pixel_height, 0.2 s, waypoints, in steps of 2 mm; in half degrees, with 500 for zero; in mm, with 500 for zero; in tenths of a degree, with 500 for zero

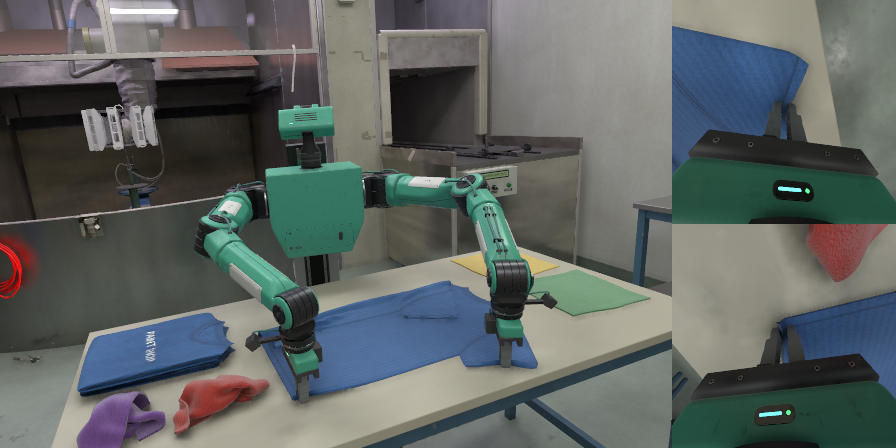R -114 569 843, -3 100 9, -36 -10 93, 11. L 343 569 923, 1 100 9, -17 9 -98, 9. Base. Camera 1383, -2 23 97, 100 7 0

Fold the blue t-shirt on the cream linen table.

R302394406500500500498 L504360406500500500497 B500500500
